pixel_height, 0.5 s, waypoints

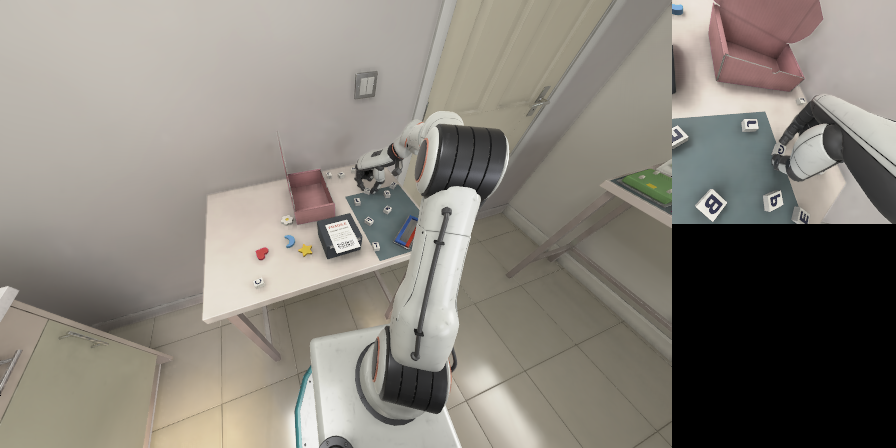R 132 609 710, 5 100 7, -88 1 48, 7, tips 21 46 176, 22 88 177, 9 62 96, -14 57 86, -30 57 77. Base. Camera 633, 0 76 65, 100 0 0

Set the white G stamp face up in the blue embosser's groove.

R368186038500500500493t500509498i501492498m500501493r499503494l499502495 B500500500
